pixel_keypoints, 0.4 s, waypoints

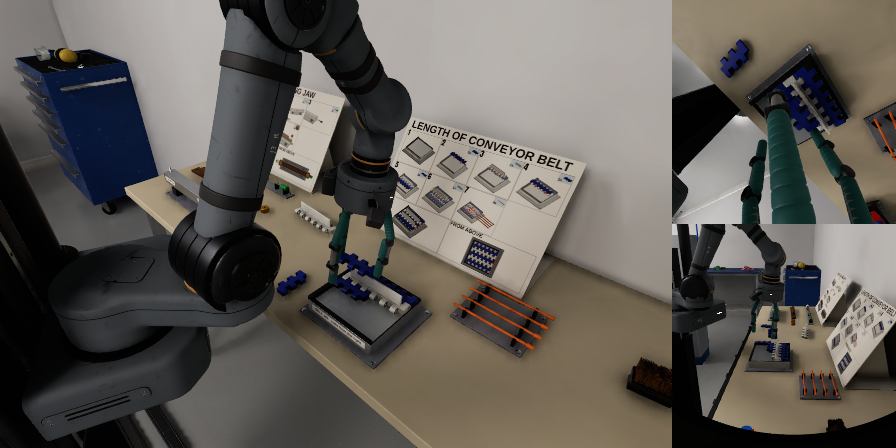R 28 78 736, -13 84 52, 64 -33 69, 88. Base. Camera 589, -1 -84 -55

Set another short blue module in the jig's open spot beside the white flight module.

R549517455517616463552582457 B500500500
